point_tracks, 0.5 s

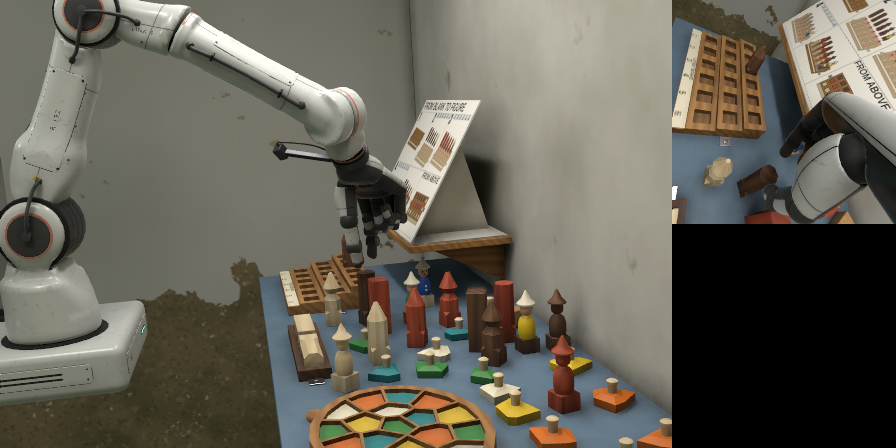R 54 52 1438, 8 98 17, 41 -19 89, 26, tips 22 33 176, 21 100 178, 9 61 105, -14 57 94, -30 55 84. Base. Camera 433, -8 -98 -17
0: (359.0, 186.9, 1.417)
1: (359.3, 254.3, 1.417)
2: (368.7, 248.7, 1.459)
3: (0.022, 0.033, 0.176)
4: (0.021, 0.100, 0.178)
5: (0.009, 0.061, 0.105)
6: (-0.014, 0.057, 0.094)
7: (-0.030, 0.055, 0.084)
base: (0.000, 0.000, 0.000)

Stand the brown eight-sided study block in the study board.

0: (359.9, 207.8, 1.423)
1: (360.5, 274.9, 1.422)
2: (369.3, 268.8, 1.464)
4: (0.021, 0.100, 0.177)
5: (0.009, 0.062, 0.105)
6: (-0.014, 0.057, 0.093)
